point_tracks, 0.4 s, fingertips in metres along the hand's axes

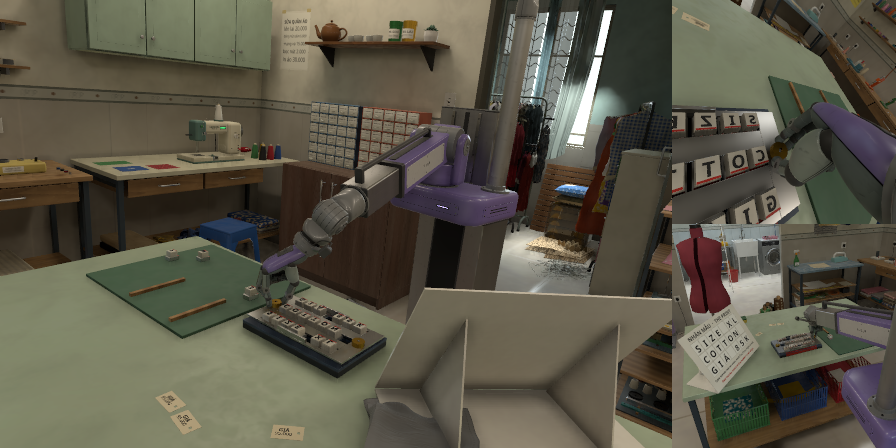R -137 176 1076, -8 96 26, -99 -4 -13, 17, tips 14 31 122, 24 64 123, 6 63 122, -8 28 68, -16 31 59. Base. Camera 518, 8 -96 -27
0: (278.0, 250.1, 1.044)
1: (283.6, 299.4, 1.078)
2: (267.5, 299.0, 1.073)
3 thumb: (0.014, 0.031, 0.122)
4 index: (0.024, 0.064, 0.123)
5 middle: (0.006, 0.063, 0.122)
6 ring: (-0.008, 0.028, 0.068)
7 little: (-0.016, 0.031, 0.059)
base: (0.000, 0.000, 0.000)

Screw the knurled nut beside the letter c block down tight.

0: (277.8, 250.0, 1.043)
1: (280.2, 299.2, 1.077)
2: (270.2, 298.7, 1.075)
3 thumb: (0.018, 0.042, 0.119)
4 index: (0.023, 0.057, 0.121)
5 middle: (0.006, 0.060, 0.121)
6 ring: (-0.008, 0.028, 0.064)
7 little: (-0.016, 0.031, 0.057)
